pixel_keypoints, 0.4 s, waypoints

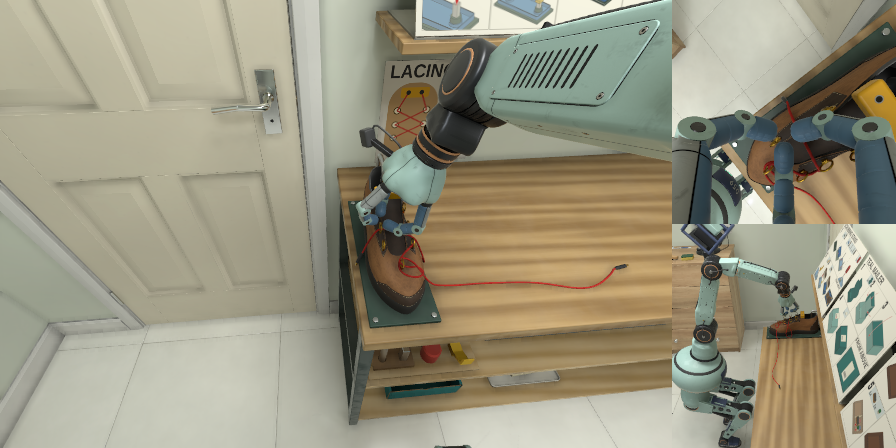R 73 -4 511, -37 60 71, 84 -12 53, 15, tips 0 -15 133, 13 8 132, -13 8 132. Base. Head -5 46. Camera 1305, 0 -70 -72

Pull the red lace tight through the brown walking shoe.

R540400510526500498542484501t500500500i499499500m501500500 B501500500 E499500
